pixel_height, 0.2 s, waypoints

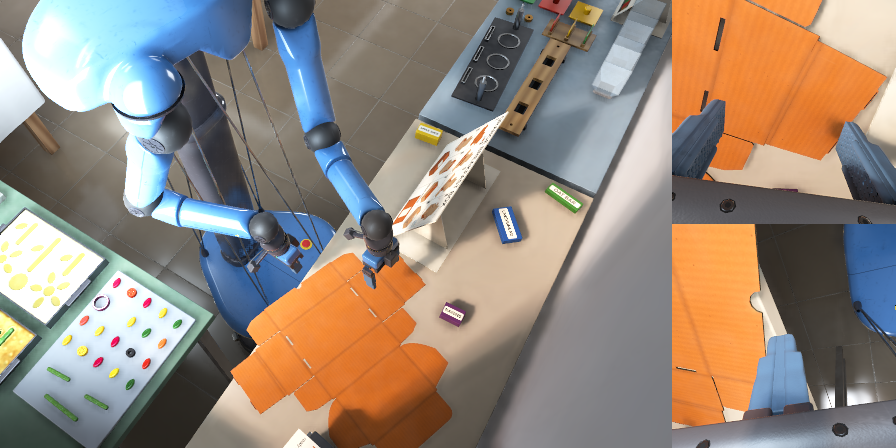R -148 1462 677, 29 96 -6, -73 26 64, 0. L 94 1425 648, 11 99 -9, 63 0 78, 94. Base. Camera 1507, -2 87 49, 100 2 0

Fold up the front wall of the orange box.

R295266045500500500500 L381269083500500500500 B508482405
